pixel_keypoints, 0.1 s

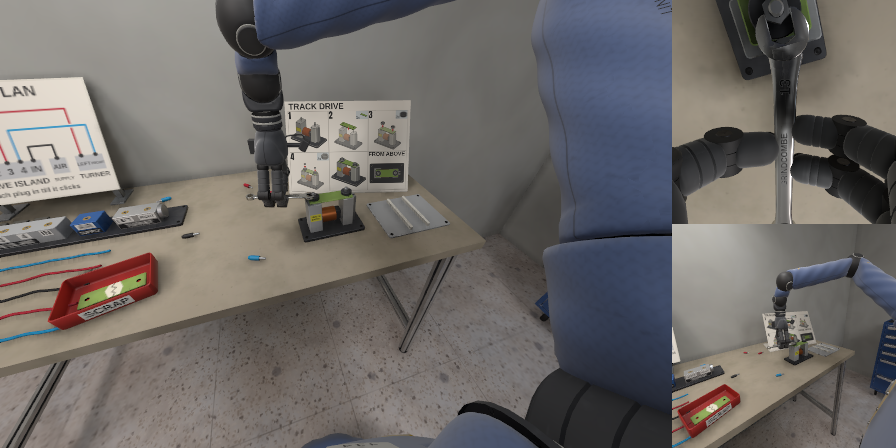R -144 -63 582, 0 80 60, -3 60 -80, 7, tips 0 -15 158, 15 14 160, -15 15 160. Base. Head -14 40. Camera 433, 0 -76 -65

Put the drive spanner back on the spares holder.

R431394491440460487439466498t500516490i500485492m500483490 B500500500
